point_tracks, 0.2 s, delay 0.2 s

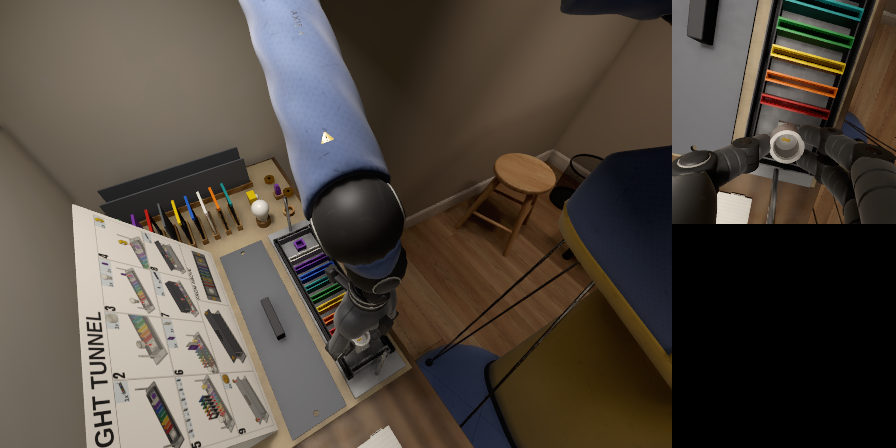R 44 211 587, -2 63 78, 76 -50 42, 26, tips 0 -24 176, 15 24 178, -15 24 178. Base. Camera 663, 1 -62 -78
0: (363.9, 308.7, 0.494)
1: (349.3, 343.3, 0.578)
2: (367.1, 327.5, 0.597)
3: (0.000, -0.024, 0.176)
4: (0.015, 0.024, 0.178)
5: (-0.015, 0.024, 0.178)
base: (0.000, 0.000, 0.000)

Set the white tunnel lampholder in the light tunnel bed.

0: (363.5, 310.8, 0.502)
1: (352.0, 342.1, 0.589)
2: (364.0, 331.4, 0.602)
3: (0.000, -0.002, 0.166)
4: (0.015, 0.005, 0.172)
5: (-0.015, 0.006, 0.171)
